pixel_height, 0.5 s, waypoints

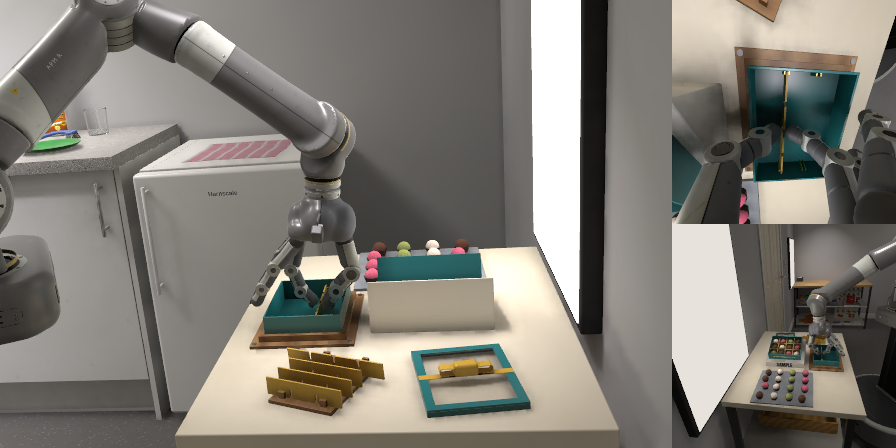R -67 466 1182, -11 99 2, -99 -11 11, 6, tips 0 -16 176, 30 103 172, 0 13 178, -30 103 172. Base. Camera 515, -2 28 96, 100 9 0

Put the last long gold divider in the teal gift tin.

R319282079500486500501t500500500i500520485m500501500r500520485 B500500500
